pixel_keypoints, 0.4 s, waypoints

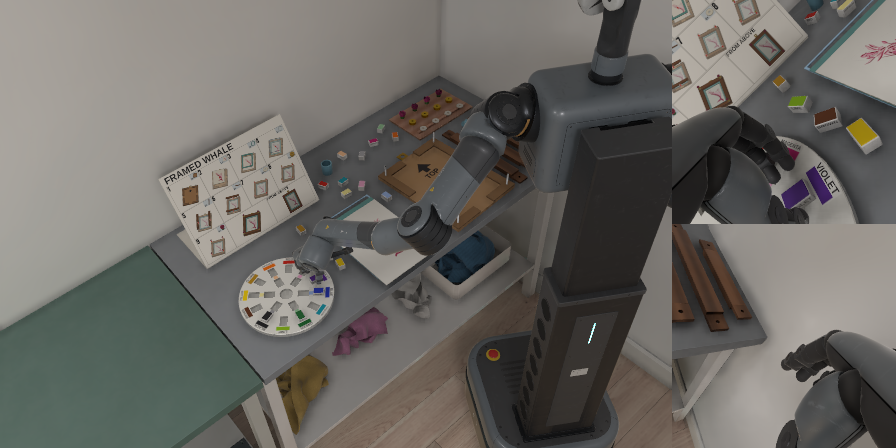R 749 -167 1884, 9 68 73, 28 -72 64, 96, tips 17 -13 122, 29 106 123, 6 107 125, -18 107 121. L -61 138 1835, 11 69 72, 45 61 -65, 35, tips 17 -21 124, 26 -74 125, 6 -71 125, -13 -40 66. Base. Camera 2252, -10 -69 -72

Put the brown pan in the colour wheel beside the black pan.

R766364500t500500500r500500500 L476509505484561506479543504t500498500i500504500m500500500r500499501 B500500500
